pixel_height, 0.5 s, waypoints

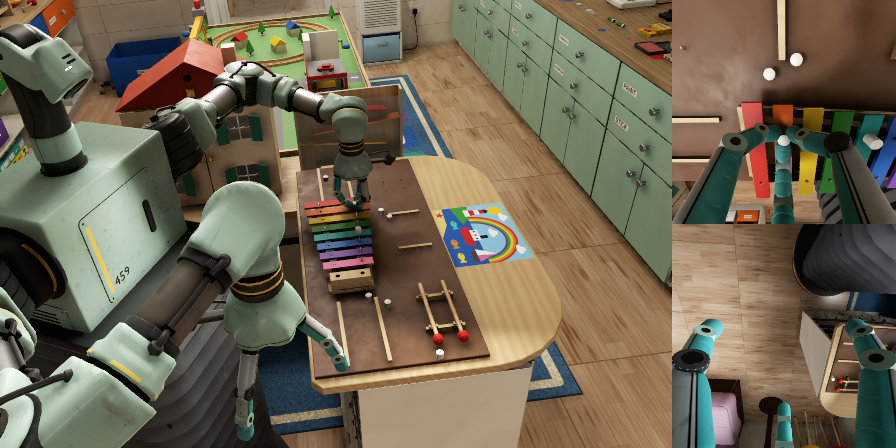R -117 565 465, 0 100 0, 35 0 93, 142, tips 0 -82 147, 71 41 147, -71 41 147. L -11 800 1181, 0 100 0, 58 0 -82, 7, tips 0 12 145, 10 -6 146, -9 -6 145. Base. Camera 863, -4 59 81, 100 7 0

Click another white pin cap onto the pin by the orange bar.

R275373299 L354205054500500500504t500481488i475515482m523515483 B500500500
